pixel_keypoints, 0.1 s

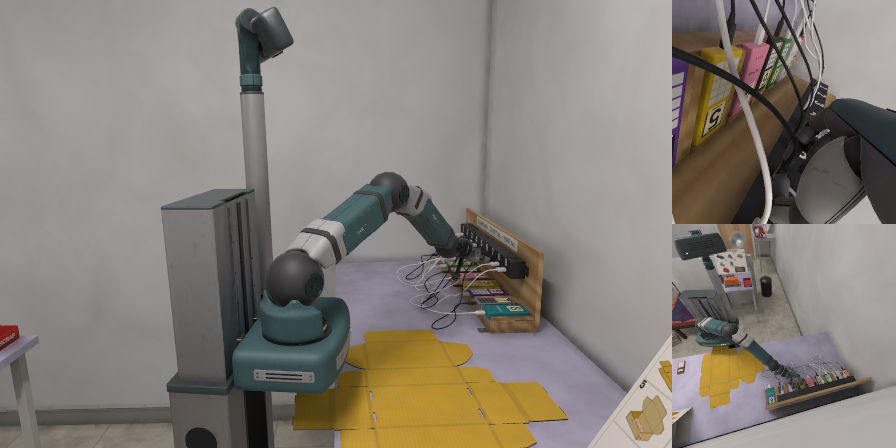R 501 115 1515, 94 28 21, -16 -18 97, 6, tips 18 32 104, 19 63 103, 7 44 70. Base. Camera 580, -3 -98 -20

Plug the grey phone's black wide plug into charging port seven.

R617532501652550497646546507t498491503i497511506m500500505 B500500500
